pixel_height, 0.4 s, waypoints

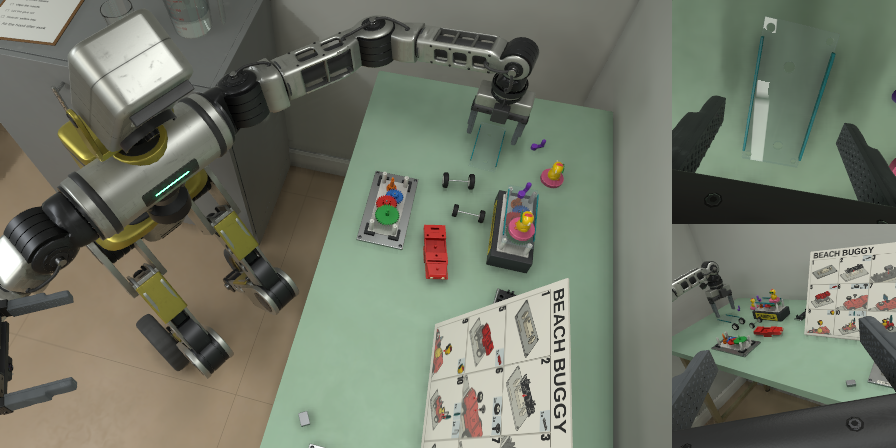R -351 650 226, 95 7 29, 30 -4 -95, 110. L 335 913 788, 0 100 0, 94 0 -35, 87. Base. Camera 961, -1 85 52, 100 1 0

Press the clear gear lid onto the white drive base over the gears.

L490138028500499500484
